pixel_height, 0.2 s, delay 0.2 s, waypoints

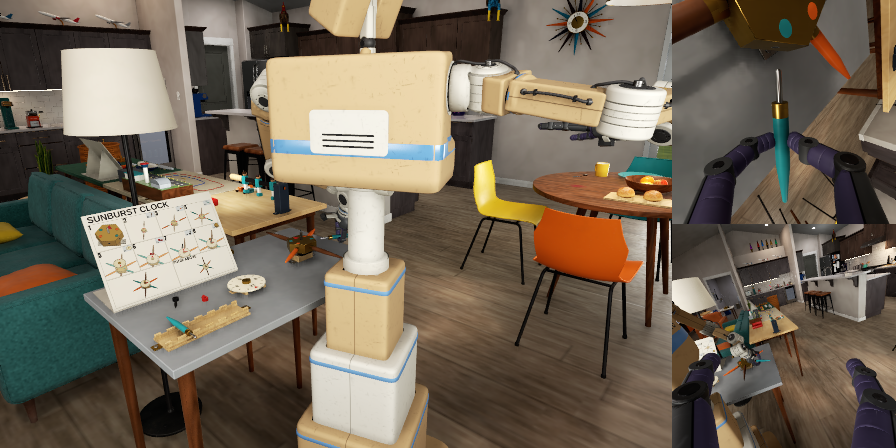R 579 144 1172, -55 14 82, 82 27 50, 126, tips 0 -74 146, 0 74 147. L -2 556 1578, -17 79 58, -22 -61 76, 8, tips 0 10 144, 0 -14 146. Base. Camera 637, -1 31 95, 100 2 0

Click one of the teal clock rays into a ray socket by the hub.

R559131494500500500500 L335237066501499500492t500467477i500550458 B500500500
